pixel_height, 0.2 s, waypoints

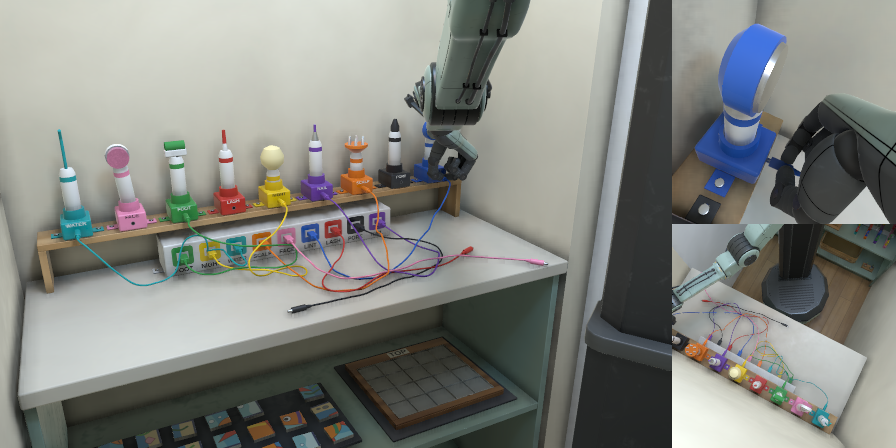R 258 419 1422, -24 95 18, 91 16 39, 0, tips 22 46 128, 24 69 131, 8 54 76, -14 52 68. Base. Camera 533, -1 35 94, 100 2 0

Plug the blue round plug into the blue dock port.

R441180114t505523485i505477484m500500501r500499500 B500500500
